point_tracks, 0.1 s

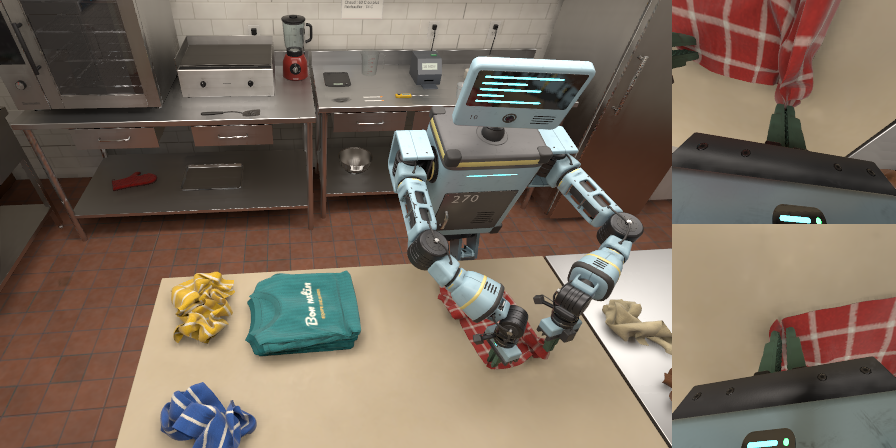R 496 433 1293, -2 75 66, -32 -63 71, 9. L 657 378 1266, -2 80 59, 95 -17 27, 2. Base. Camera 2004, 3 -75 -67
0: (503.1, 338.5, 1.215)
1: (494.7, 364.1, 1.283)
2: (489.3, 356.3, 1.303)
10: (561.1, 319.7, 1.194)
11: (550.5, 344.6, 1.269)
12: (544.8, 346.4, 1.263)
base: (0.000, 0.000, 0.000)

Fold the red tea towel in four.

0: (502.5, 338.3, 1.216)
1: (493.6, 363.3, 1.286)
2: (489.1, 356.6, 1.304)
10: (561.6, 319.5, 1.194)
11: (550.8, 344.4, 1.268)
12: (545.7, 346.2, 1.262)
